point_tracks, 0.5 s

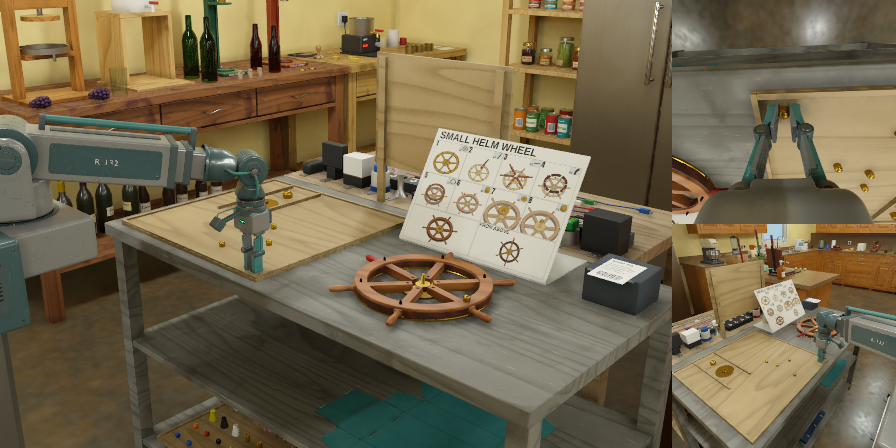R -188 92 1771, 0 94 33, -71 -23 66, 14. Camera 703, 0 -94 -33
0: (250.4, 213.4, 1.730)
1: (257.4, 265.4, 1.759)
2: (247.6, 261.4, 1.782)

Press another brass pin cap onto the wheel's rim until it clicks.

0: (250.4, 205.0, 1.723)
1: (256.5, 256.9, 1.754)
2: (248.7, 253.8, 1.772)
